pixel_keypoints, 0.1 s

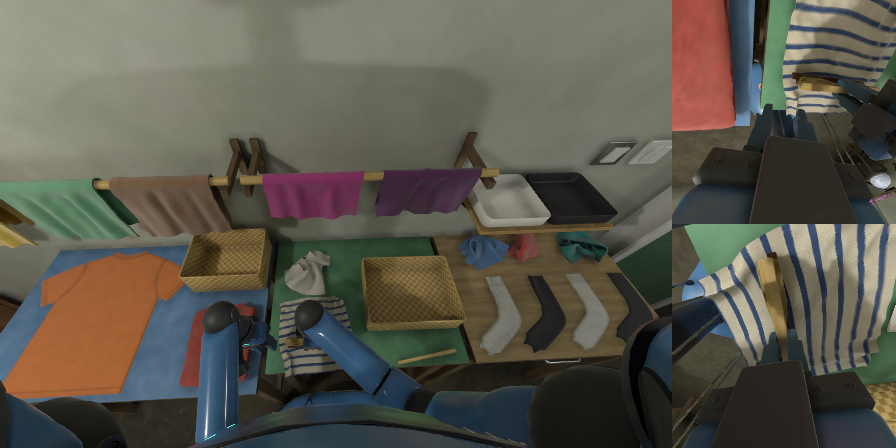R -67 365 813, -1 62 78, -5 -78 62, 14. L -201 352 745, 26 63 74, 96 -21 -16, 33. Base. Head -3 52. Camera 1684, 0 -62 -78

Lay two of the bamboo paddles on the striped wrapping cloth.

R474653502477677506477665498 L409660500 B500500500
